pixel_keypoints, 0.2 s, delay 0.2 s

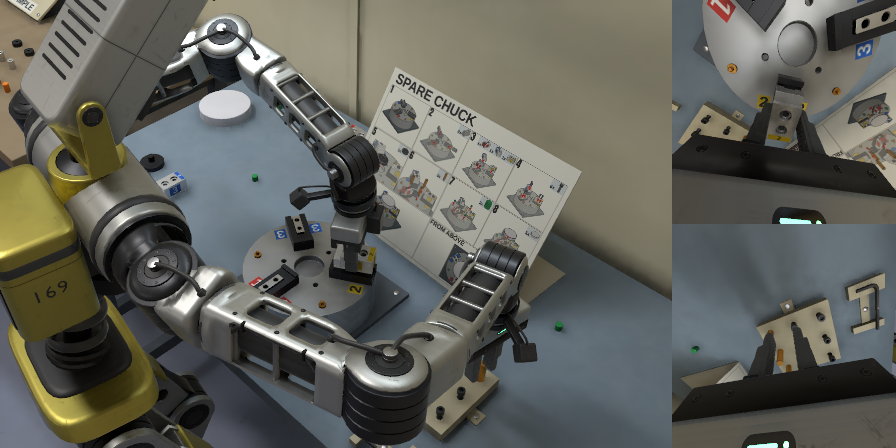R 214 211 1139, 1 73 68, -82 40 -42, 26. L 31 51 1272, 3 68 74, 26 -72 65, 34. Base. Camera 1032, -1 -74 -68

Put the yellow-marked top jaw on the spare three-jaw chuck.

R653632500 L517471501521531498515561504 B500500500
